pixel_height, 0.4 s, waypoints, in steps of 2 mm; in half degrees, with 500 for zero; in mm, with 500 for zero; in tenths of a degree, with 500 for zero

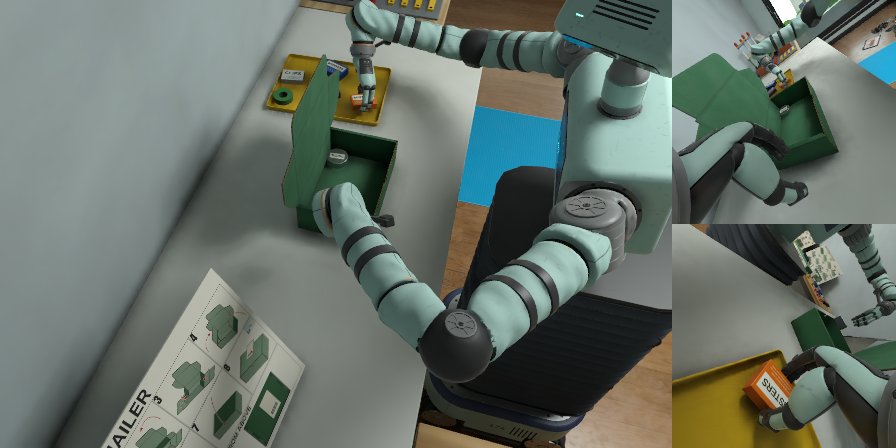R 76 982 1135, -15 99 -3, 17 0 -99, 43, tips 13 9 105, 17 63 106, 3 66 105. L 23 870 648, 9 100 1, 16 0 -99, 40, tips 13 -13 104, 17 -66 105, 3 -66 105. Base. Camera 1812, 1 80 60, 100 -1 0

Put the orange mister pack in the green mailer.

R362085439500500500481t501523496i500487497m500493499 L344224471500500500499t500500500i500500500m500500500 B500500500
